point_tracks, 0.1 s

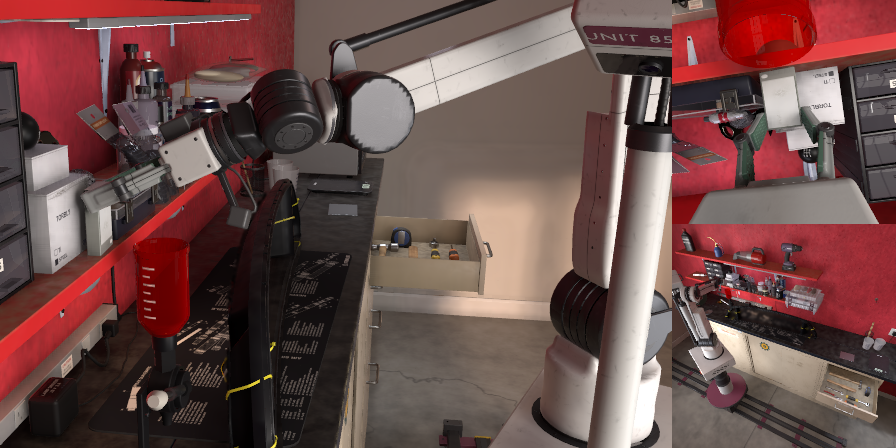R -285 -36 936, -91 38 15, -5 27 -96, 50. Base. Camera 1528, 3 -96 -27
0: (188.5, 154.6, 0.918)
1: (110.9, 187.1, 0.970)
2: (91.7, 200.6, 0.903)
base: (0.000, 0.000, 0.000)

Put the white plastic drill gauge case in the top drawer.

0: (201.7, 143.4, 0.914)
1: (122.7, 177.0, 0.964)
2: (105.2, 189.1, 0.900)
